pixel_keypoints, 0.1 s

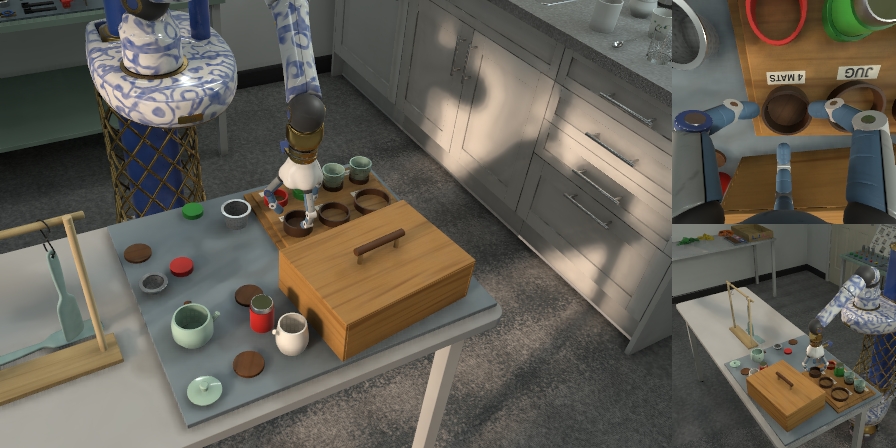R -84 -25 1425, -10 75 65, 99 13 1, 62, tips 0 -39 141, 34 20 142, -34 19 141. Base. Camera 979, 6 -76 -64

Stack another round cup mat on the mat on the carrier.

R448411475425477474465481478t500500500i500500498m501500499
